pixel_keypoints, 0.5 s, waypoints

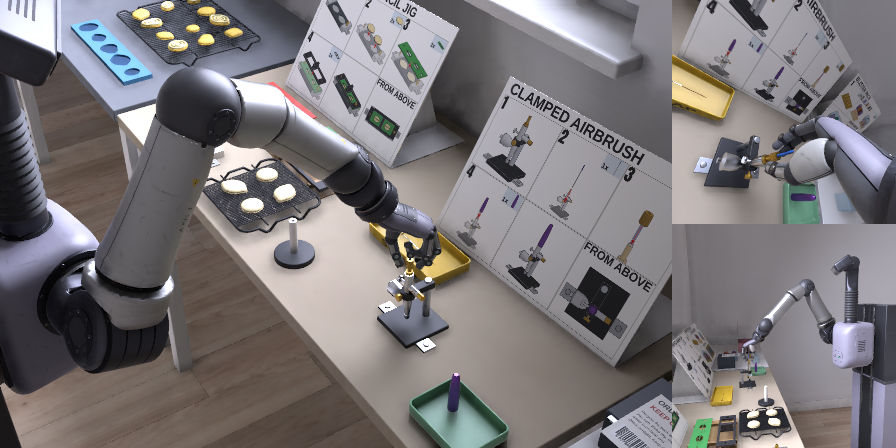R 110 53 1304, 1 80 60, 100 -3 3, 16, tips 12 25 105, 20 53 106, 6 54 105, -8 33 55. Base. Camera 972, -1 -80 -61

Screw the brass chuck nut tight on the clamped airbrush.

R576455500567561492576543508t501503500i500497500m500498500r500500500 B500500500
